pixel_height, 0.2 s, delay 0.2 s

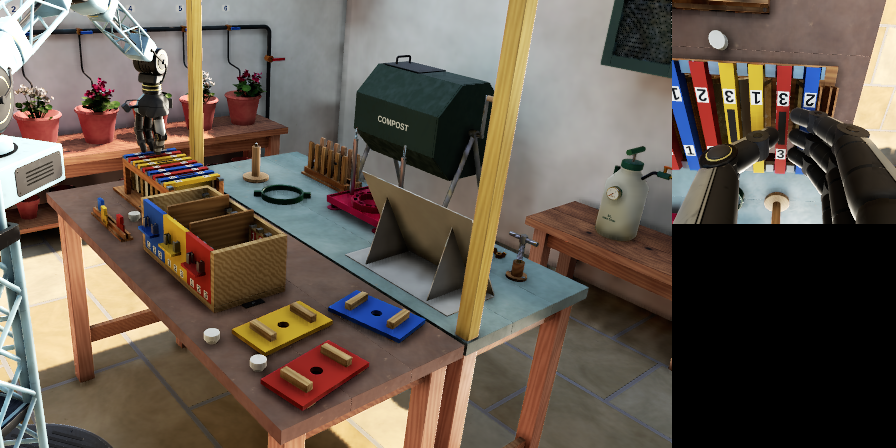R -555 654 2077, 0 100 0, -62 0 79, 12, tips 0 -19 176, 30 17 178, 0 17 178, -30 17 178. Base. Camera 832, 3 40 92, 100 -7 0

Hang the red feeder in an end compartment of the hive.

R154148167500500500501t500500500i500500500m500500500r500500500 B500500500
